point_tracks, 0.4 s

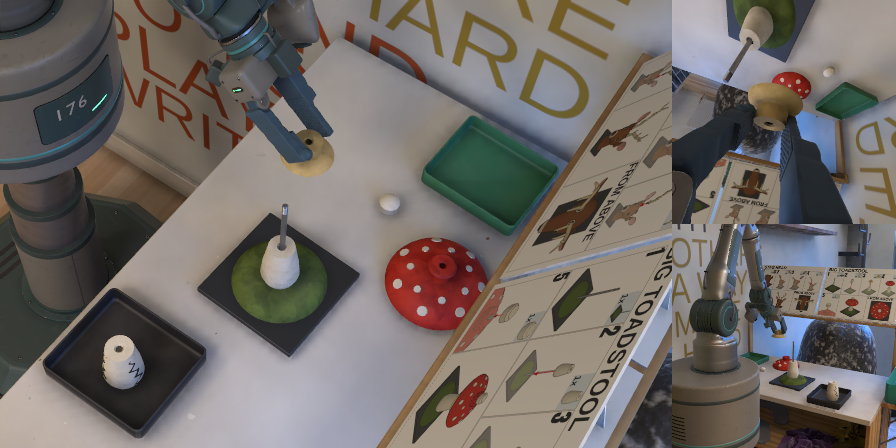R -25 -120 1332, 54 68 49, 47 -73 50, 37. Camera 1317, 8 -54 -84
0: (263.4, 60.0, 1.273)
1: (305.6, 145.4, 1.318)
2: (326.3, 115.7, 1.347)

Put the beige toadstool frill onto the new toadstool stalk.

0: (247.7, 92.5, 1.237)
1: (284.4, 183.1, 1.279)
2: (310.0, 156.0, 1.304)
